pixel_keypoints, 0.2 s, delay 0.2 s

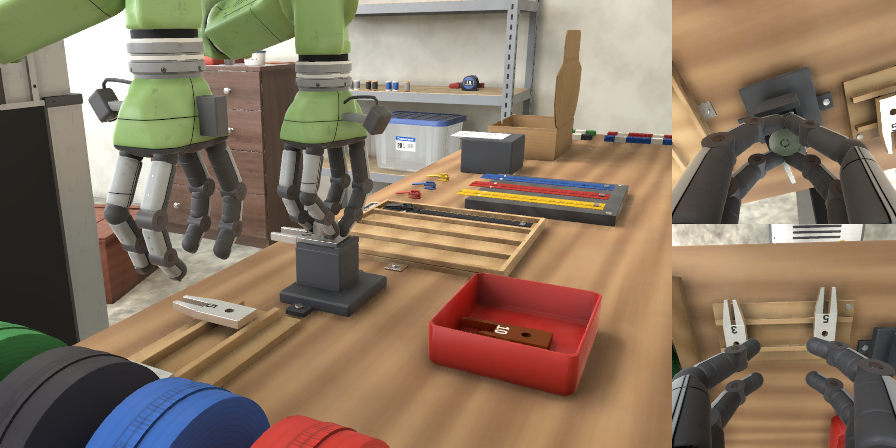R -133 23 550, 1 96 29, 48 -26 84, 42, tips 19 -29 147, 18 29 147, -18 29 147, -18 -29 147. L -11 -2 713, 1 96 29, -74 20 -64, 0, tips 19 8 146, 18 -8 146, -18 -6 145, -18 8 146. Base. Camera 289, -1 -96 -29

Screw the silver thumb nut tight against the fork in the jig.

R336331500321554497373521503t500500500i500500500m500500500r500499500 L488339501473498507506495494t499510501i500489501m500489501r500510501 B500500500
